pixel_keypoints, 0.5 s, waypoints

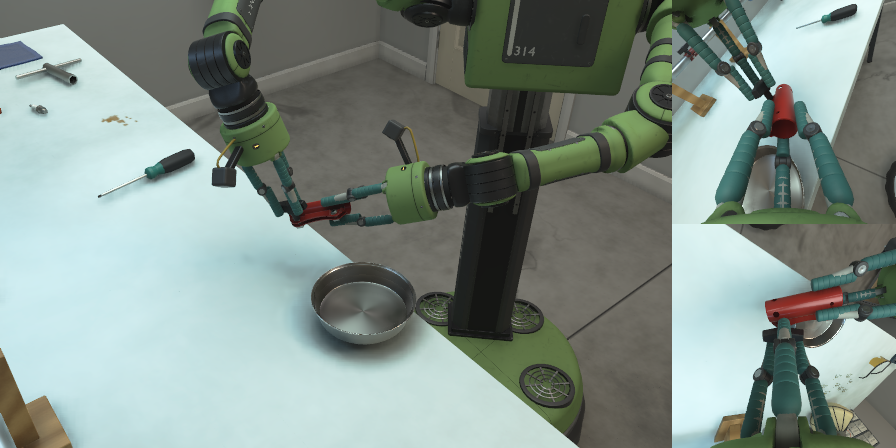R -68 -30 993, 35 78 51, 93 -37 -8, 24. L -1 -25 1010, -91 16 37, 21 -59 78, 27. Camera 712, 0 -80 -60

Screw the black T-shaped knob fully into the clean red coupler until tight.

R415364503448465509452473496 L577451500500467489497478510
